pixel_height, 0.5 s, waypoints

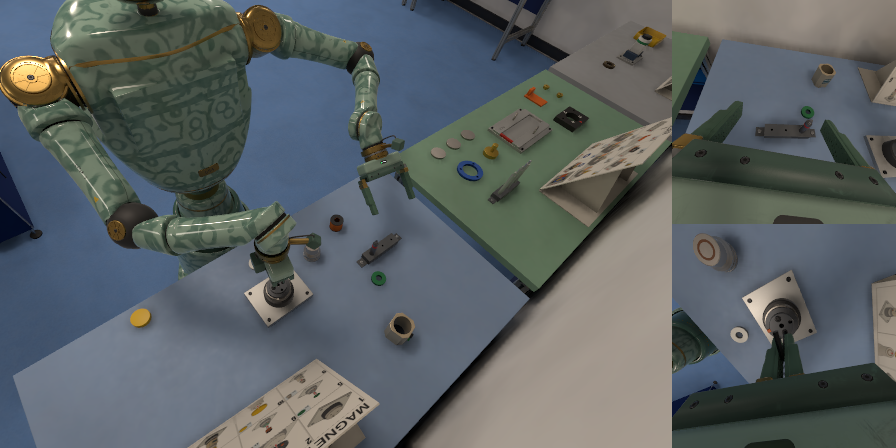R -63 731 347, 0 100 0, 45 0 -89, 4. L 224 695 557, 42 57 -71, -86 0 -51, 110. Base. Camera 855, 9 82 56, 99 -10 0

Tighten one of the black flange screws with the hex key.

R274278124501617500496
